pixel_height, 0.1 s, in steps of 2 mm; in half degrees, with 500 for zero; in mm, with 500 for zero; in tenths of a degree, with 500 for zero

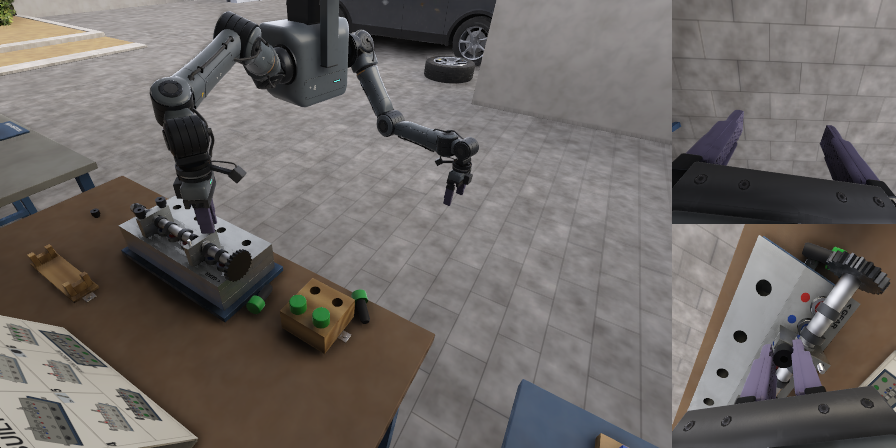R -280 494 637, 0 100 0, 12 0 -99, 23. L 479 780 1196, 0 100 0, 67 0 74, 94. Base. Camera 1526, 1 61 79, 100 -1 0

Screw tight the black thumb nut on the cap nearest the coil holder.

R208222516499553499490 L453196373 B500500500
